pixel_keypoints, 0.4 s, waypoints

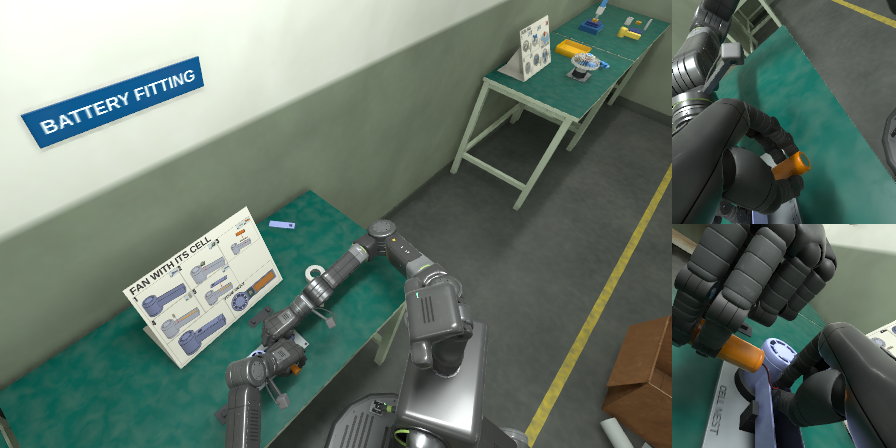R -192 372 1161, -40 83 39, -67 3 -74, 0, tips 15 41 124, 17 51 125, 6 45 64, -10 42 57, -22 41 52. L -117 398 1102, 4 57 82, -68 62 -39, 16, tips 16 -30 124, 24 -60 125, 7 -61 125, -10 -43 56, -22 -42 51. Base. Camera 1177, 8 -66 -74

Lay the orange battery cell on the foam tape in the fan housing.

R448644503437687504431690505t501506498i501492497m500500500r500500500l501499501 L451692500455715503460707497t502482495i498510497m499506497r500501501l500500500 B500500500
